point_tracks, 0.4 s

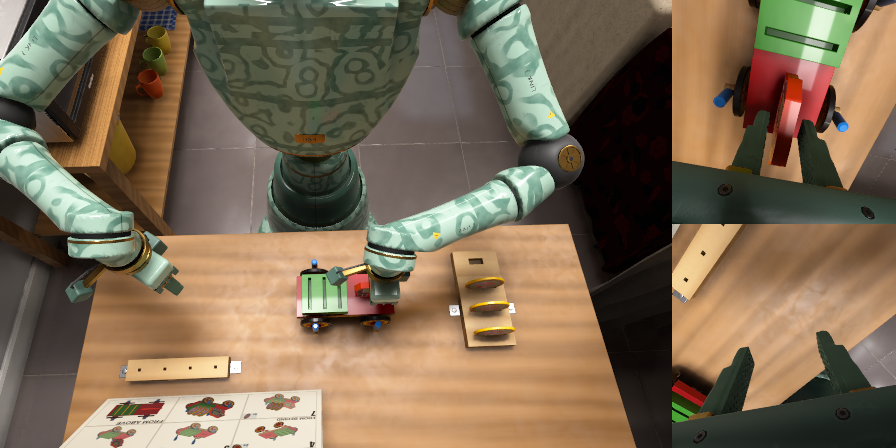R -316 99 737, 0 41 91, -85 -48 21, 60. L 79 121 797, -1 41 91, -3 -91 41, 28. Base. Camera 885, 1 -42 -91
0: (130.5, 254.8, 0.628)
1: (177.5, 288.9, 0.729)
2: (143.8, 266.6, 0.746)
10: (383.1, 265.3, 0.687)
11: (374.8, 273.1, 0.807)
12: (376.6, 297.2, 0.787)
base: (0.000, 0.000, 0.000)

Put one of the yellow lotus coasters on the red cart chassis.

0: (130.4, 254.9, 0.628)
1: (177.4, 288.8, 0.729)
2: (143.7, 266.6, 0.746)
10: (383.9, 264.0, 0.683)
11: (375.3, 272.1, 0.802)
12: (377.2, 296.3, 0.782)
